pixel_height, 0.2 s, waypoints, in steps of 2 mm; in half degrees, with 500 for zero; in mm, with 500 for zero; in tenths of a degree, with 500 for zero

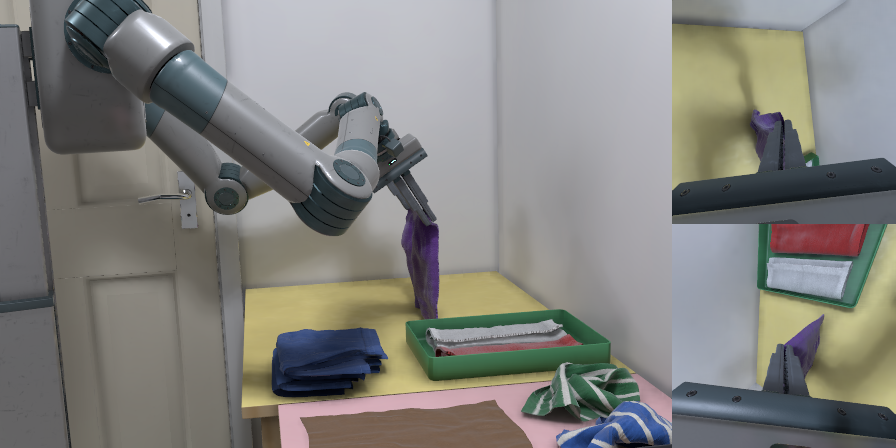R 175 266 1557, 50 83 24, -84 53 -7, 3. L 155 266 1771, 52 85 5, 85 -53 7, 4. Base. Camera 1267, -1 17 99, 100 5 0

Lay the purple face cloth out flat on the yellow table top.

R409232485502499500497 L392215485500500500502 B500500500
